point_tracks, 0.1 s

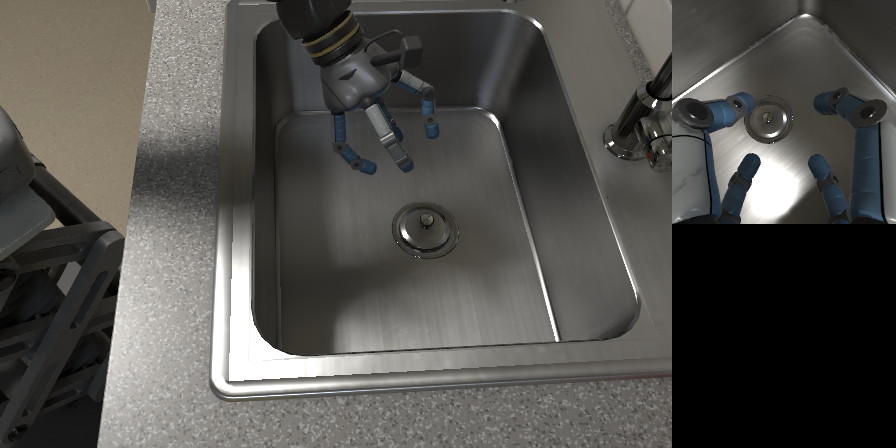R 71 -86 694, 52 72 45, -85 47 23, 64, tips 0 -39 123, 38 0 123, 0 39 123, -38 0 123. Camera 709, 3 -53 -85
0: (343.1, 55.5, 0.640)
1: (431.5, 127.1, 0.684)
2: (365.9, 164.6, 0.703)
3: (0.000, -0.039, 0.123)
4: (0.038, 0.000, 0.123)
5: (0.000, 0.039, 0.123)
6: (-0.038, 0.000, 0.123)

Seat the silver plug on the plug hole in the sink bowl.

0: (338.9, 42.7, 0.624)
1: (429.8, 116.8, 0.668)
2: (362.4, 155.6, 0.687)
4: (0.039, 0.000, 0.123)
5: (0.000, 0.040, 0.123)
